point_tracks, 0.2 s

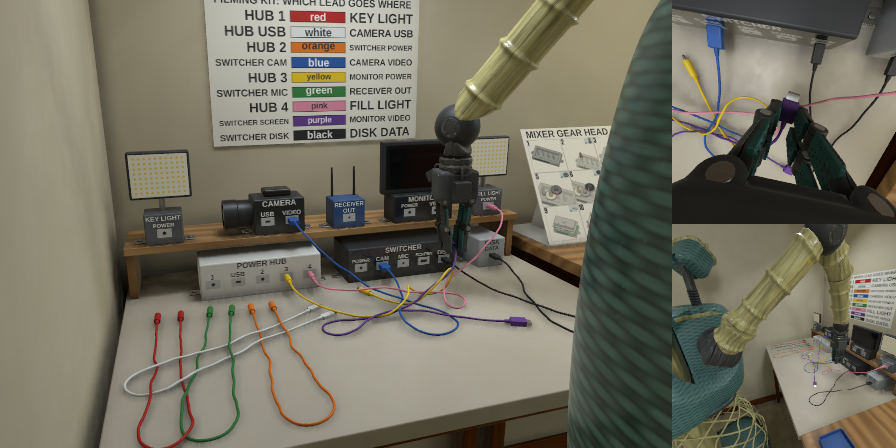R 238 34 1092, 1 97 26, 99 -5 14, 19. Base. Camera 431, -1 -97 -26
0: (453.9, 181.9, 1.061)
1: (442.2, 240.3, 1.089)
2: (460.5, 239.3, 1.095)
base: (0.000, 0.000, 0.000)

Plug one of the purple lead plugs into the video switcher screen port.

0: (447.2, 189.6, 1.085)
1: (440.4, 246.3, 1.115)
2: (449.0, 245.4, 1.120)
